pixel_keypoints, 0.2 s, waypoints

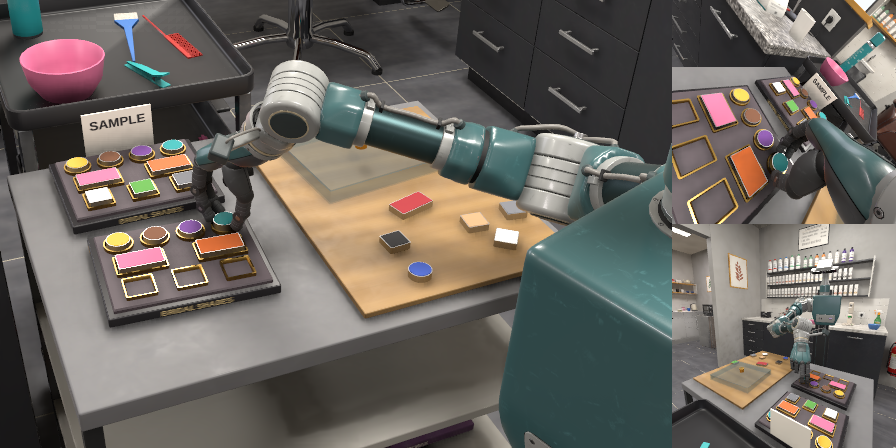R -143 -11 1216, -4 82 57, -77 -38 51, 24, tips 15 27 124, 24 66 125, 6 65 124, -10 43 56, -22 42 51. Camera 734, 4 -82 -57

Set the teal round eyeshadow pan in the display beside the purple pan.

R386364501403496500376476502t500499500i500501500m500502500r500500500l501499501
